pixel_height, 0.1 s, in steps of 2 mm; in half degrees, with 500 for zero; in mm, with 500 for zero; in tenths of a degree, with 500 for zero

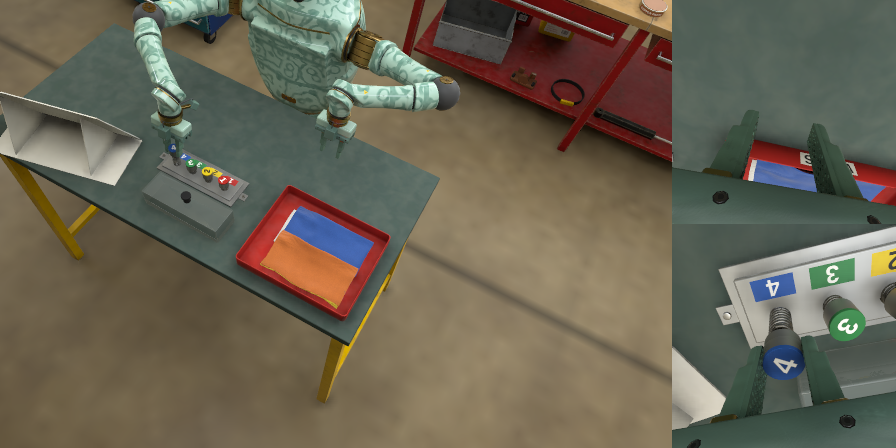R -380 1333 1046, -8 99 -14, 89 0 -46, 31. L 100 1293 1047, -8 99 -13, 89 1 -45, 44. Base. Camera 2271, 8 85 52, 100 -9 0

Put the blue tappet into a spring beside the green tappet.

R173149468500500500494 L330149489 B500500500
